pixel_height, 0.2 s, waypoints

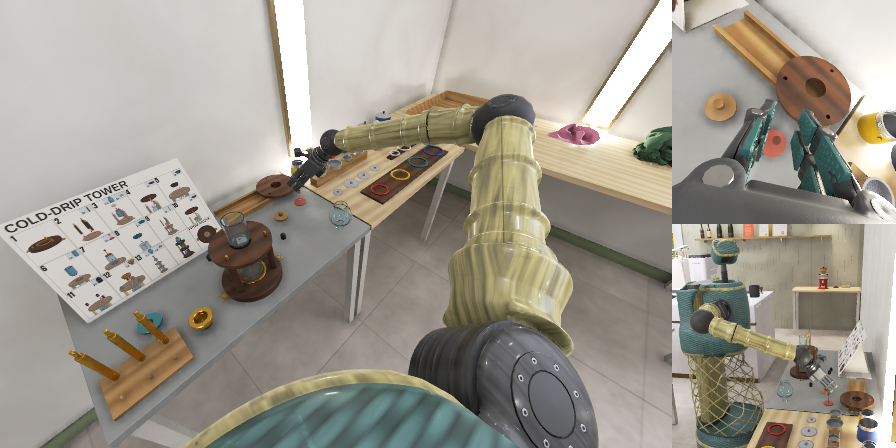R -156 568 848, -63 76 15, 23 0 97, 32. Camera 670, 0 68 73, 100 0 0

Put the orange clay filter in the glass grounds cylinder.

R295184087500499499500
